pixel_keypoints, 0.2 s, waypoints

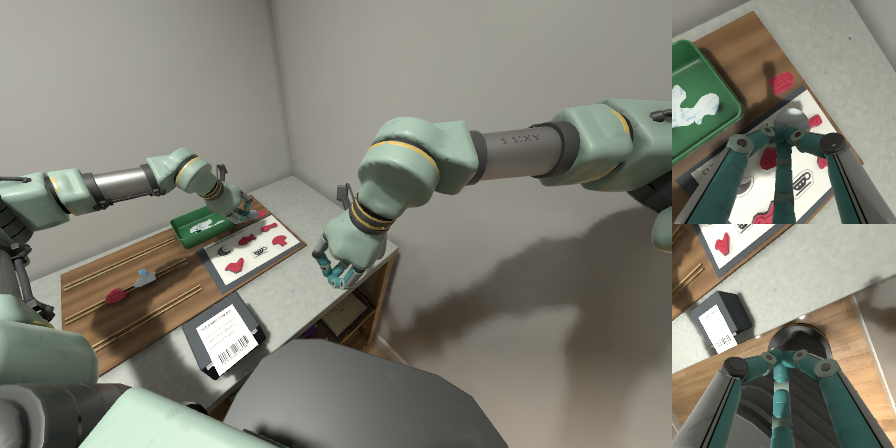R -3 89 406, -31 64 70, 92 40 5, 0, tips 0 -9 147, 5 3 146, -8 1 147. L -288 -33 701, 13 34 93, 77 -63 12, 0, tips 0 8 145, 5 -3 146, -5 -3 145. Base. Camera 539, 0 -74 -67

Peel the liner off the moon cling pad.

R523511501t500504497i499497499m505500498 L379463483416488464403497479t500478486i472516475m528516476 B500500500
